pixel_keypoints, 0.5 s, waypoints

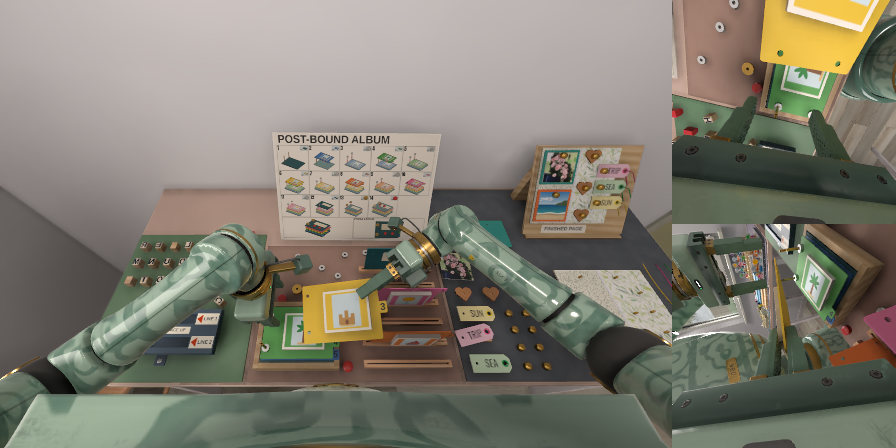R 55 131 534, -81 59 4, 28 32 91, 9. L -119 154 543, 11 52 84, 1 85 -53, 65. Base. Head 0 54. Camera 1473, 0 -58 -81

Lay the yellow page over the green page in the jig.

R573551524523603524525606507 L454611420481677433481582448 B500500500 E501500
